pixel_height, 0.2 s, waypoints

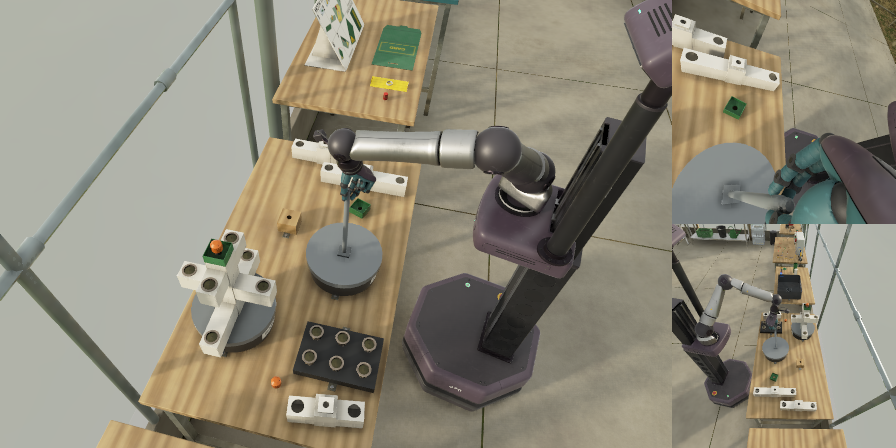R 58 993 909, -21 96 -19, 68 28 68, 10, tips 15 29 124, 24 54 125, 6 53 126, -10 43 56, -22 41 51. Base. Camera 1359, 2 78 63, 100 -2 0

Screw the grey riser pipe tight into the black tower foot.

R349194366499561500490t500515495i498494498m499490495r500500499l500500500 B500500500
